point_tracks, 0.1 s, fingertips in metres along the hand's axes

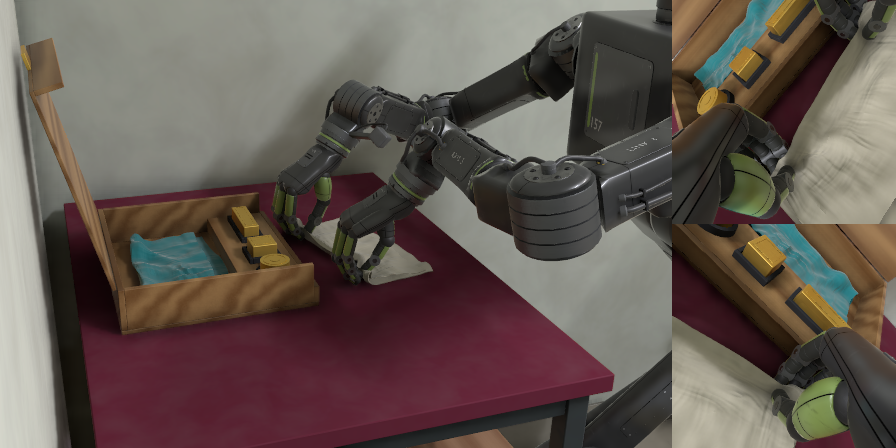R -49 10 1397, 0 92 38, -88 18 -44, 0, tips 18 46 119, 21 60 123, 4 60 123, -12 62 122, -27 64 110. L 43 68 1258, 1 92 38, 100 -1 1, 0, tips 16 -47 118, 20 -59 123, 4 -58 122, -12 -61 121, -28 -64 109. Base. Camera 546, 1 -93 -37
0: (304.4, 159.6, 1.351)
1: (310.8, 228.2, 1.401)
2: (299.9, 230.4, 1.392)
3 thumb: (0.018, 0.046, 0.119)
4 index: (0.021, 0.060, 0.123)
5 middle: (0.004, 0.060, 0.123)
6 ring: (-0.012, 0.062, 0.122)
7 little: (-0.027, 0.064, 0.110)
10: (364.9, 192.8, 1.212)
11: (371.0, 268.9, 1.258)
12: (357.4, 269.1, 1.258)
13 thumb: (0.016, -0.047, 0.118)
14 index: (0.020, -0.059, 0.123)
15 middle: (0.004, -0.058, 0.122)
16 ring: (-0.012, -0.061, 0.121)
17 little: (-0.028, -0.064, 0.109)
base: (0.000, 0.000, 0.000)

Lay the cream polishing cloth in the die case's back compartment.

0: (306.1, 160.5, 1.354)
1: (312.8, 228.8, 1.404)
2: (302.0, 231.1, 1.396)
3 thumb: (0.019, 0.063, 0.111)
4 index: (0.020, 0.046, 0.118)
5 middle: (0.004, 0.055, 0.121)
6 ring: (-0.012, 0.059, 0.122)
7 little: (-0.027, 0.060, 0.110)
10: (366.9, 193.0, 1.214)
11: (373.2, 268.9, 1.260)
12: (359.7, 269.1, 1.260)
13 thumb: (0.019, -0.062, 0.111)
14 index: (0.020, -0.045, 0.118)
15 middle: (0.004, -0.054, 0.122)
16 ring: (-0.012, -0.059, 0.121)
17 little: (-0.028, -0.061, 0.109)
base: (0.000, 0.000, -0.001)
